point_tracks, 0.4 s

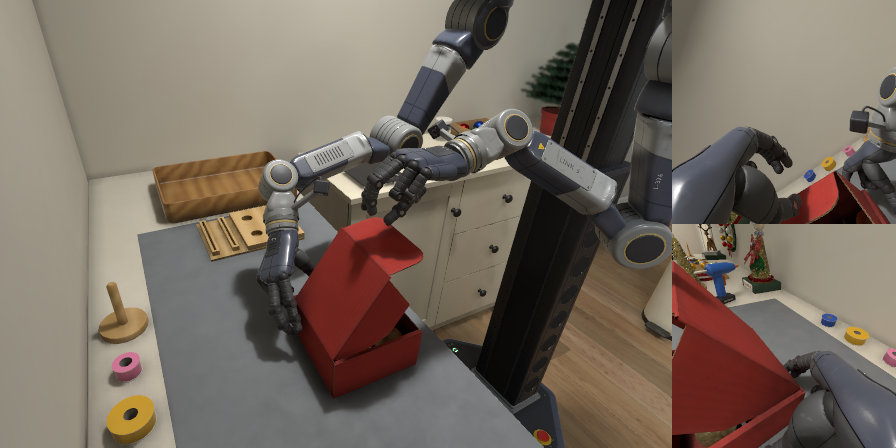R -48 143 720, 46 86 23, -41 43 -80, 96, tips 15 -12 123, 24 106 124, 6 106 125, -10 40 66, -22 39 59. L 69 -20 624, -56 82 13, 67 35 65, 32, tips 15 -23 124, 23 -70 125, 6 -71 125, -10 -40 66, -21 -39 60. Base. Camera 545, 3 -86 -51
0: (273.7, 246.9, 0.692)
1: (322.0, 286.1, 0.766)
2: (291.5, 325.5, 0.673)
3: (0.015, -0.012, 0.123)
4: (0.024, 0.106, 0.124)
5: (0.006, 0.106, 0.125)
6: (-0.010, 0.040, 0.066)
7: (-0.022, 0.039, 0.059)
10: (426.7, 143.2, 0.608)
11: (390.3, 216.0, 0.641)
12: (369.7, 203.2, 0.607)
13: (0.015, -0.023, 0.124)
14: (0.023, -0.070, 0.125)
15: (0.006, -0.071, 0.125)
16: (-0.010, -0.040, 0.066)
17: (-0.021, -0.039, 0.060)
base: (0.000, 0.000, 0.000)

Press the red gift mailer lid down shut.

0: (273.9, 246.7, 0.693)
1: (322.2, 285.9, 0.767)
2: (291.8, 325.3, 0.673)
7: (-0.021, 0.039, 0.059)
10: (416.2, 143.2, 0.597)
11: (385.0, 218.1, 0.638)
12: (362.0, 208.1, 0.605)
13: (0.015, -0.023, 0.125)
14: (0.024, -0.071, 0.125)
15: (0.007, -0.071, 0.126)
17: (-0.022, -0.039, 0.060)
